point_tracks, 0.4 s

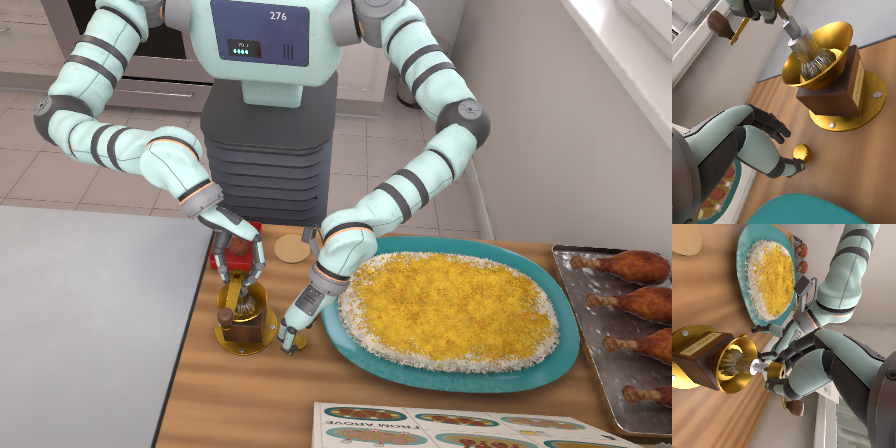R -150 82 679, -6 98 18, 100 6 2, 18, tips 14 22 104, 18 53 105, 4 51 106. L -62 185 744, -7 66 75, 60 -57 56, 35, tips 13 -16 105, 18 -63 105, 3 -63 105. Base. Camera 728, 7 -66 -75
0: (239.5, 199.3, 0.657)
1: (225.5, 275.7, 0.679)
2: (249.9, 277.1, 0.680)
3: (0.014, 0.022, 0.104)
4: (0.018, 0.053, 0.105)
5: (0.004, 0.051, 0.106)
10: (299.2, 294.5, 0.654)
11: (308.9, 321.4, 0.759)
12: (287.9, 344.3, 0.729)
13: (0.013, -0.016, 0.105)
14: (0.018, -0.063, 0.105)
15: (0.003, -0.063, 0.105)
base: (0.000, 0.000, 0.000)

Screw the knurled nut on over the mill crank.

0: (240.2, 203.6, 0.666)
1: (231.1, 279.2, 0.687)
2: (245.7, 280.1, 0.688)
3: (0.015, 0.042, 0.098)
4: (0.017, 0.038, 0.100)
5: (0.004, 0.045, 0.103)
10: (299.6, 298.5, 0.662)
11: (309.1, 324.5, 0.768)
12: (288.2, 347.4, 0.737)
14: (0.017, -0.062, 0.105)
15: (0.003, -0.062, 0.105)
